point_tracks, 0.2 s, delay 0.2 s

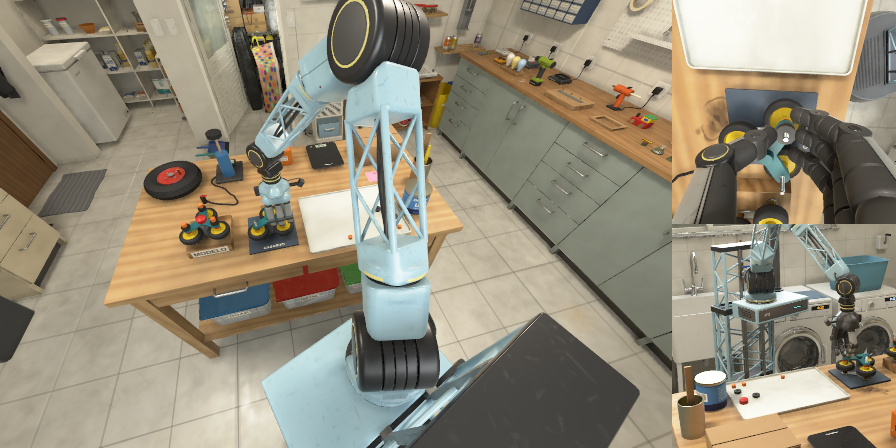R -205 -32 967, 0 65 76, 24 74 -63, 23, tips 0 -21 174, 30 16 176, 0 25 178, -30 17 176. Camera 1710, 0 -65 -76
0: (274.3, 190.8, 0.876)
1: (279.5, 210.5, 0.980)
2: (280.8, 218.7, 0.954)
3: (0.000, -0.021, 0.174)
4: (0.030, 0.016, 0.176)
5: (0.000, 0.025, 0.178)
6: (-0.030, 0.017, 0.176)

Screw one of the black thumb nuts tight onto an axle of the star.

0: (274.6, 190.9, 0.875)
1: (282.7, 212.5, 0.974)
2: (278.0, 217.1, 0.959)
3: (0.000, -0.011, 0.171)
4: (0.030, 0.014, 0.176)
5: (0.000, 0.013, 0.175)
6: (-0.030, 0.015, 0.176)
